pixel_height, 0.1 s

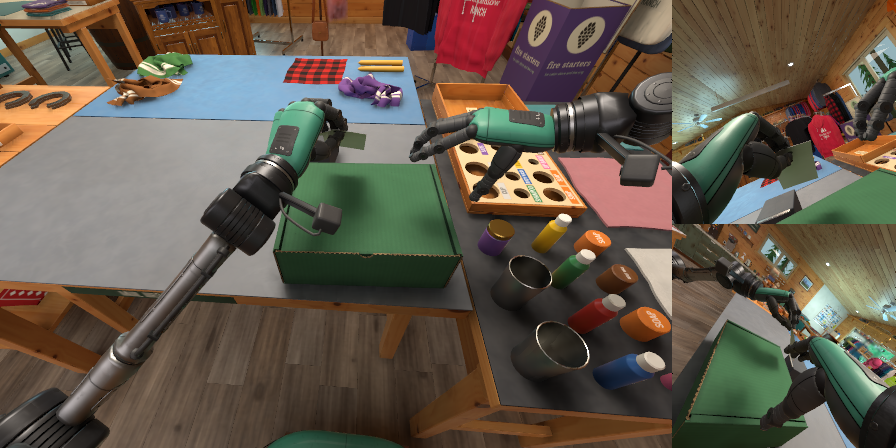R 169 279 346, -44 89 16, -83 -46 31, 96, tips 15 -12 123, 21 105 124, 4 106 126, -13 107 122, -28 104 102. L 1 239 403, 48 48 74, -8 86 -50, 0, tips 15 -43 123, 21 -53 125, 4 -54 124, -12 -50 120, -28 -53 109. Base. Head 6 40. Camera 470, -1 75 66, 100 1 0

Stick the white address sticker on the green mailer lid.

R446173190t499500500m500499500r500499500l500500500 L344138230500498498500t502488496i499511496m500506496r500500500l500500500 B500500500
